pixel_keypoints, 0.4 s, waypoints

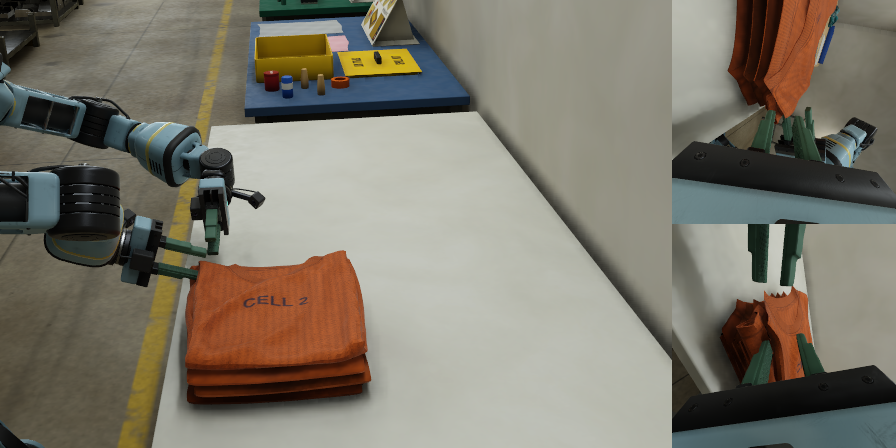R -248 70 1502, 94 23 26, 31 -88 -35, 35. L -232 34 1584, 5 69 -72, -2 -72 -70, 25. Base. Camera 1584, -3 -91 -41

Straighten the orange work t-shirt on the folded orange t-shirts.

R295534500 L379462500 B500500500
